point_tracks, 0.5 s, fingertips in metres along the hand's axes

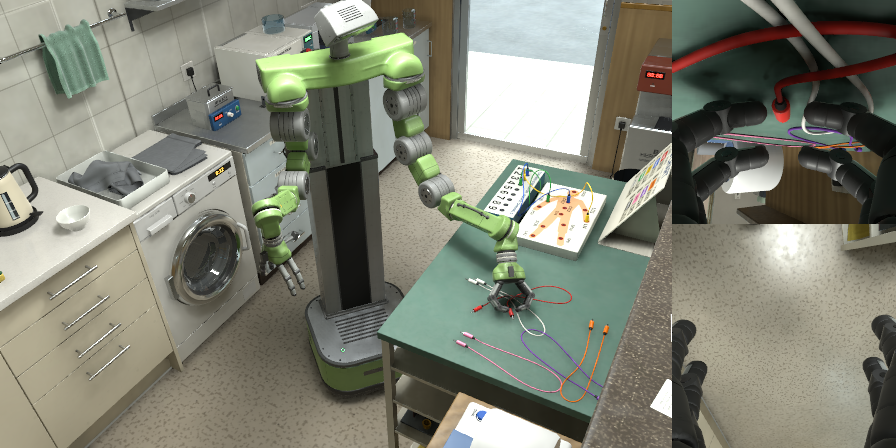R -168 170 1873, 12 80 59, 70 36 -62, 126, tips 18 -74 147, 18 74 147, -18 74 147, -18 -74 147. L 526 265 1793, 5 98 -20, 100 -7 -7, 24, tips 19 20 131, 18 -19 131, -18 -19 130, -18 19 131. Base. Camera 2111, -9 -81 -57
0: (274.2, 248.1, 1.802)
1: (266.1, 268.3, 1.918)
2: (296.6, 287.7, 1.828)
3 thumb: (0.018, -0.074, 0.147)
4 index: (0.018, 0.074, 0.147)
5 middle: (-0.018, 0.074, 0.147)
6 ring: (-0.018, -0.074, 0.147)
10: (507.2, 271.7, 1.817)
11: (519.0, 311.4, 1.792)
12: (504.1, 312.2, 1.795)
13 thumb: (0.019, 0.020, 0.131)
14 index: (0.018, -0.019, 0.131)
15 middle: (-0.018, -0.019, 0.130)
16 ring: (-0.018, 0.019, 0.131)
base: (0.000, 0.000, 0.000)

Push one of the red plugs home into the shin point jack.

0: (274.3, 248.2, 1.801)
1: (266.2, 268.4, 1.918)
2: (296.7, 287.8, 1.828)
10: (506.6, 271.6, 1.824)
11: (521.2, 310.9, 1.799)
12: (500.3, 312.0, 1.804)
13 thumb: (0.019, 0.031, 0.131)
14 index: (0.018, -0.027, 0.131)
15 middle: (-0.018, -0.027, 0.131)
16 ring: (-0.018, 0.027, 0.131)
